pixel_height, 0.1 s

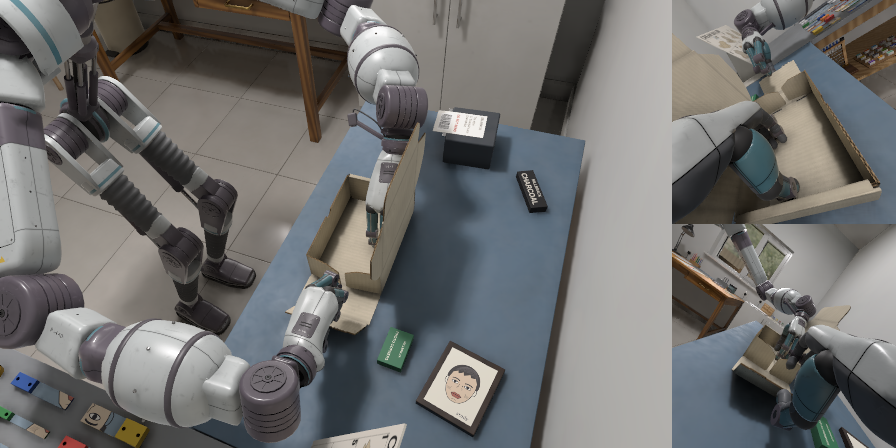R -76 826 458, 24 85 46, 32 -52 79, 24, tips 23 28 132, 25 90 135, 9 54 93. L 30 858 685, 1 100 -1, 22 0 98, 66, tips 21 -15 153, 30 -102 155, 5 -101 155. Base. Camera 881, -6 78 63, 100 8 0

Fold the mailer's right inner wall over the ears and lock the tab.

R333312052502499499499t500501501i500500500m500500500 L382231000499500501497t500495500i500496500m501500500
